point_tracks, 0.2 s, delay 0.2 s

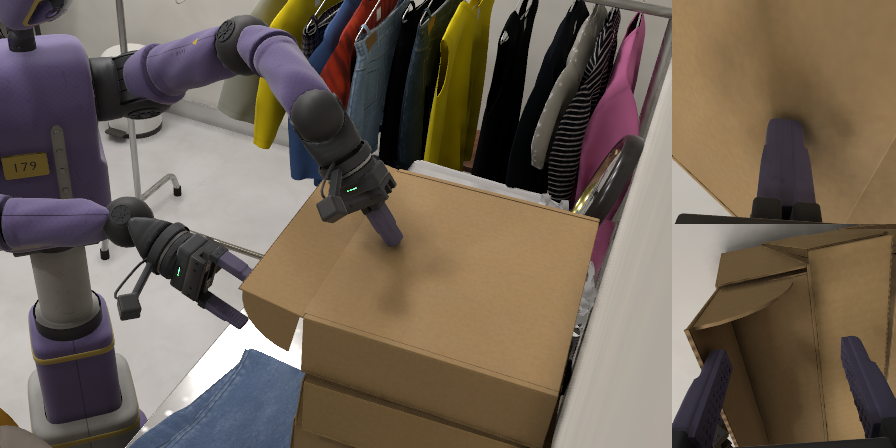R -112 90 1010, 83 52 -20, -28 70 66, 68. L 70 14 1055, 52 80 30, -77 29 57, 0. Camera 1990, 6 -81 -58
0: (164.0, 245.4, 1.033)
1: (250.4, 273.8, 0.981)
2: (235.1, 320.3, 1.039)
10: (341.4, 155.2, 1.020)
11: (384.0, 235.9, 1.061)
12: (396.9, 231.5, 1.050)

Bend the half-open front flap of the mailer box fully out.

0: (158.0, 251.6, 1.040)
1: (243.6, 279.6, 0.988)
2: (228.9, 325.8, 1.046)
10: (341.9, 157.9, 1.021)
11: (383.9, 238.5, 1.063)
12: (397.0, 234.2, 1.052)
